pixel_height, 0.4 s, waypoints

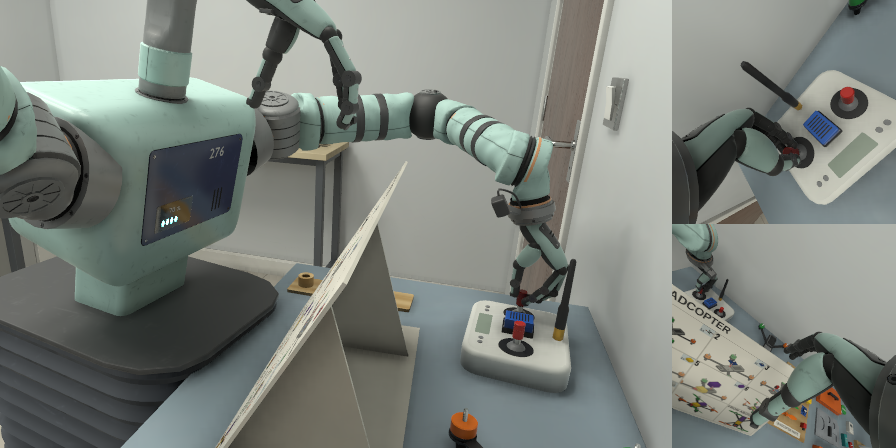R -32 45 476, -8 100 4, 90 8 -43, 81, tips 13 -10 103, 18 89 104, 3 90 105. L 297 330 680, -31 94 14, -86 -34 37, 7, tips 14 -28 104, 20 -46 106, 5 -49 105. Base. Camera 402, 1 32 95, 100 -4 0

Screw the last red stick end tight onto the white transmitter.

R299105357 L522294071500603501493t499487496i498507498m501505498 B500500500
